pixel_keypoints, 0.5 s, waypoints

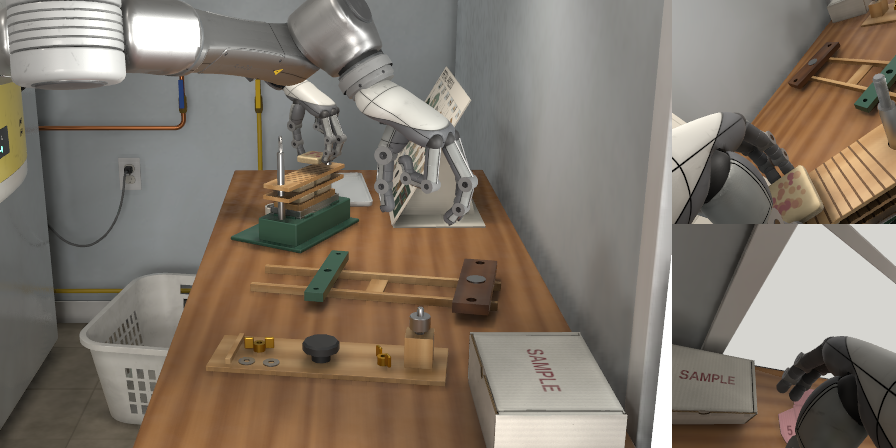R 99 -23 1171, 0 95 30, 86 15 -48, 66, tips 12 10 134, 26 92 136, 7 92 135, -11 44 71. L -44 -141 2006, 0 95 30, -87 -15 48, 46, tips 14 -20 134, 26 -82 135, 7 -82 135, -11 -46 60. Base. Camera 639, 0 -95 -31

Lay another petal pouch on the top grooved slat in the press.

R586318500549462501619478499t500500500m500500500r500500500 L477317502466403500488407503t501489498i499505500m500506499r500501501 B500500500
